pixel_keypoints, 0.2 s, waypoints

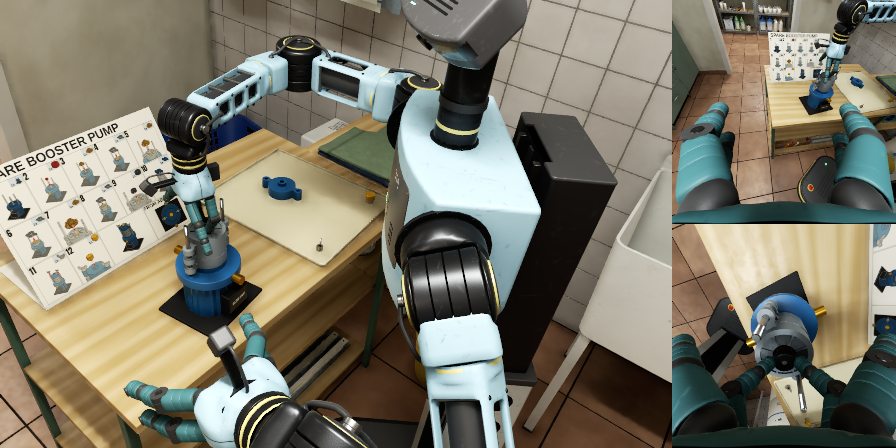R -269 1 1043, -8 78 62, -59 -54 60, 112, tips 18 -92 116, 19 93 115, -19 18 131, -19 -17 130. L -142 153 575, -59 -14 79, 76 -42 50, 112, tips 19 66 131, 19 -66 131, -19 -66 131, -19 66 131. Base. Camera 1670, 8 -78 -62

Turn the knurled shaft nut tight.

R354416509353526497366464519t500500500i500500500m500485494r500515494 L421784501417665500309767500 B500500500
